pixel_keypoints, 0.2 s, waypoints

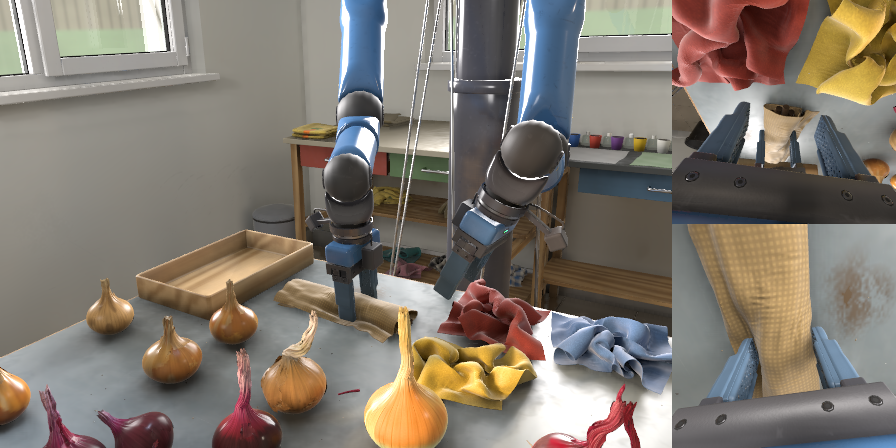R 38 134 988, 9 92 38, 56 -36 75, 59. L 181 82 871, -33 80 50, -60 23 -77, 70. Base. Camera 452, -3 -95 -31

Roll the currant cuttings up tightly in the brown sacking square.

R515525499506639497533604502 L657484499606596500632568500 B500499500
